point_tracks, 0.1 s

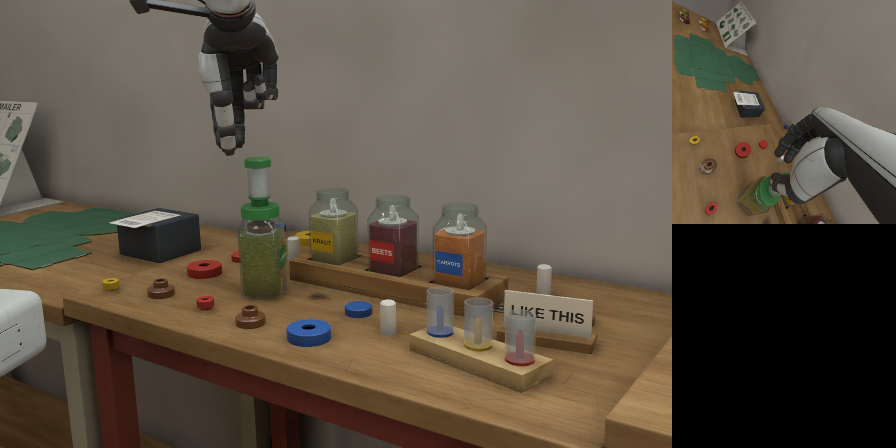R -160 -129 1160, 4 95 30, -8 -30 95, 28, tips 22 41 176, 34 91 178, 9 91 178, -14 57 94, -30 55 85. Base. Camera 393, -3 -97 -24
0: (221.5, 55.2, 1.124)
1: (227.4, 139.9, 1.137)
2: (229.0, 133.8, 1.183)
3: (0.022, 0.041, 0.176)
4: (0.034, 0.091, 0.178)
5: (0.009, 0.091, 0.178)
6: (-0.014, 0.057, 0.094)
7: (-0.030, 0.055, 0.085)
base: (0.000, 0.000, 0.000)

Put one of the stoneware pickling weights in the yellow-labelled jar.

0: (189.4, 71.8, 1.131)
1: (194.9, 155.9, 1.143)
2: (197.0, 149.3, 1.189)
3: (0.022, 0.041, 0.177)
6: (-0.014, 0.058, 0.094)
7: (-0.030, 0.055, 0.084)
